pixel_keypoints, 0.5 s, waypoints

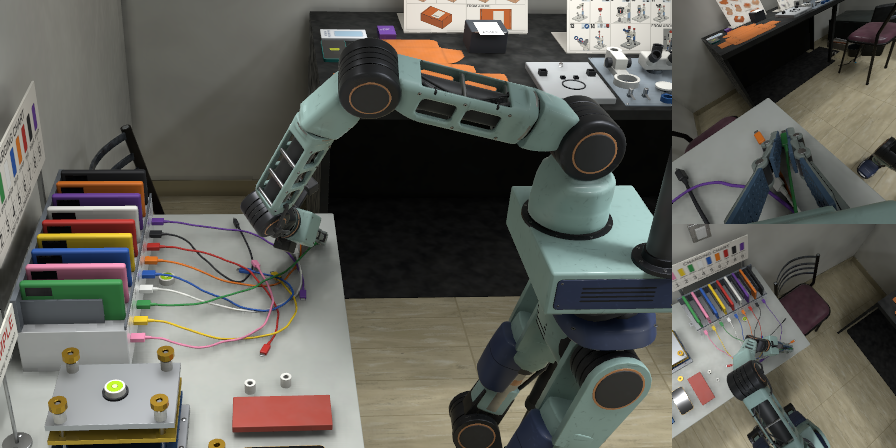R -41 25 1872, 29 16 94, 91 25 -33, 12. Base. Camera 1041, 4 -85 -53

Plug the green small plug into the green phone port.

R468454476471488474480492478 B500500500
